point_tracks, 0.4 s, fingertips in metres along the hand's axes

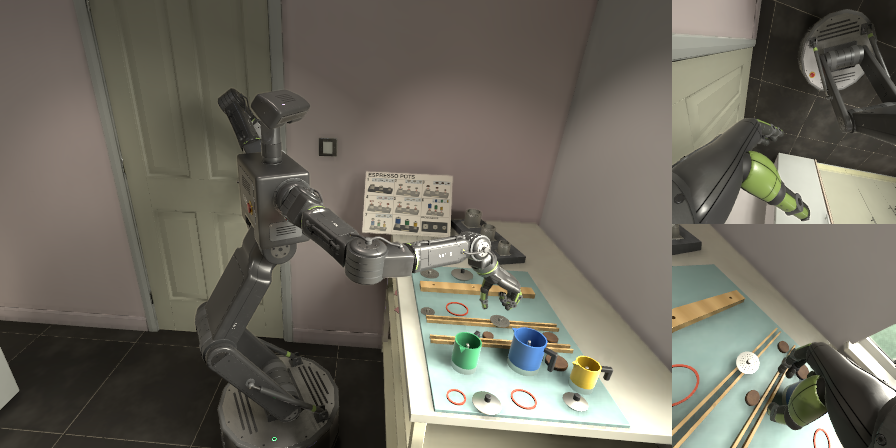R 444 223 1087, -1 90 43, 100 -2 8, 45, tips 15 17 124, 24 77 125, 6 77 125, -10 40 66, -22 39 59. L -363 -106 1691, -66 55 -51, -7 -72 -69, 96, tips 15 12 123, 21 -106 124, 4 -106 125, -13 -107 122, -28 -104 102. Base. Camera 785, 2 -91 -42
0: (503.8, 266.3, 1.035)
1: (483.8, 303.7, 1.084)
2: (506.5, 302.9, 1.089)
3 thumb: (0.015, 0.017, 0.124)
4 index: (0.024, 0.077, 0.125)
5 middle: (0.006, 0.077, 0.125)
6 ring: (-0.010, 0.040, 0.066)
7 little: (-0.022, 0.039, 0.059)
10: (271.5, 184.5, 1.753)
11: (247.9, 187.9, 1.651)
12: (253.8, 208.5, 1.731)
13 thumb: (0.015, 0.012, 0.123)
14 index: (0.021, -0.106, 0.124)
15 middle: (0.004, -0.106, 0.125)
16 ring: (-0.013, -0.107, 0.122)
17 little: (-0.028, -0.104, 0.102)
base: (0.000, 0.000, 0.000)

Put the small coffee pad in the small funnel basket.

0: (501.3, 277.7, 1.053)
1: (481.6, 314.1, 1.101)
2: (504.0, 313.1, 1.107)
4 index: (0.023, 0.077, 0.125)
10: (271.6, 184.5, 1.753)
11: (248.1, 187.9, 1.651)
12: (253.9, 208.5, 1.731)
